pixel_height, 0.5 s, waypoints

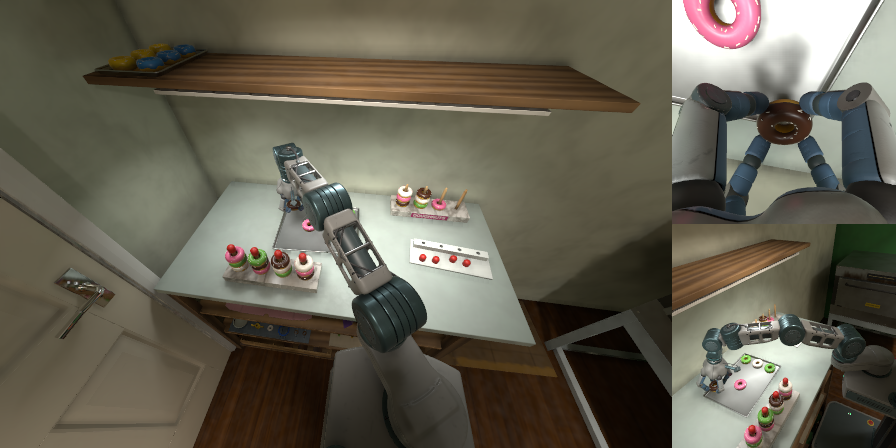R -177 646 686, -7 98 19, -84 -16 51, 52, tips 0 -34 157, 35 0 157, 0 36 157, -35 0 157. Base. Camera 707, 0 75 66, 100 0 0

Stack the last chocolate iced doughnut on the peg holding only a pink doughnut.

R314193102500507499484t500507498i492500498m500490497r509500498 B500500500
